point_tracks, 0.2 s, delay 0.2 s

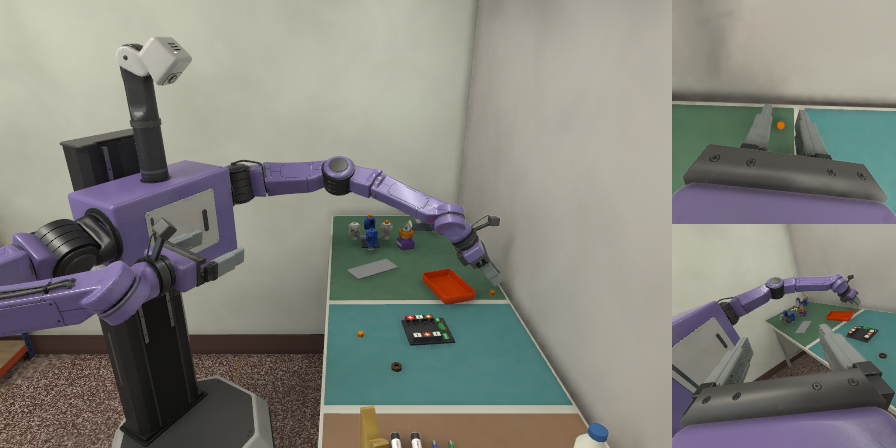R -224 44 830, 50 -28 82, 86 30 -42, 94. L 435 142 1213, 65 73 20, -15 39 -91, 34. Camera 667, -1 -92 -39
0: (163.3, 270.0, 0.731)
1: (193.3, 237.1, 0.853)
2: (238.9, 256.5, 0.806)
10: (468.4, 243.3, 1.189)
11: (495.9, 280.1, 1.188)
12: (492.5, 270.3, 1.238)

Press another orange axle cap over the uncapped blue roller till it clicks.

0: (163.1, 270.1, 0.731)
1: (193.2, 237.2, 0.853)
2: (238.8, 256.6, 0.806)
10: (467.9, 247.4, 1.193)
11: (495.5, 283.9, 1.193)
12: (492.1, 274.0, 1.242)
